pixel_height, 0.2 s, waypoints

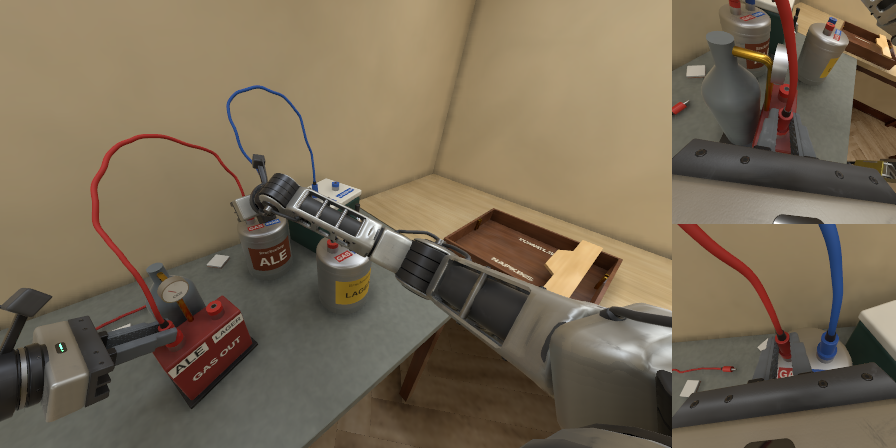R -227 304 516, -59 51 62, 72 0 69, 17. L -272 346 204, 52 51 69, 80 -1 -60, 17. Base. Camera 520, 0 56 83, 100 0 0

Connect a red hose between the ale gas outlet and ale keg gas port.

R247207219501500501514 L161331177500500500514 B501500500
